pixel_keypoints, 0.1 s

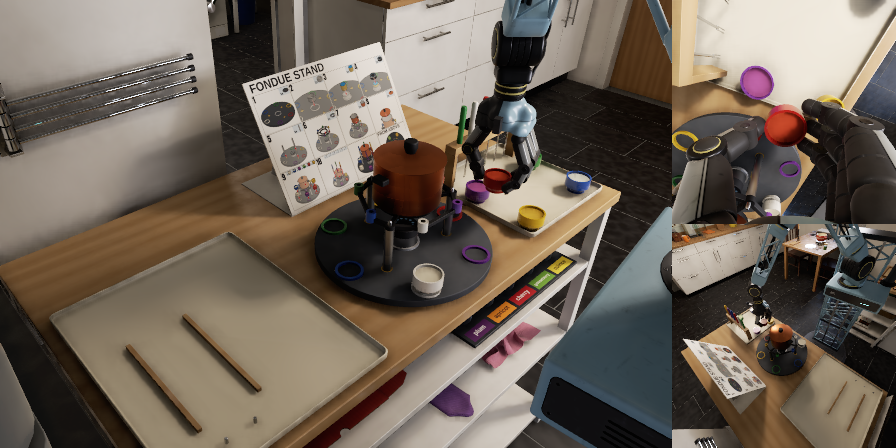R 341 -106 1236, 2 82 57, 87 27 -42, 52, tips 0 -37 177, 30 31 178, 0 39 179, -30 31 178. Camera 727, 0 -82 -57

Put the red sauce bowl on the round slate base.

R641344487622418487646430487t500502499i500501500m500494499r500501500
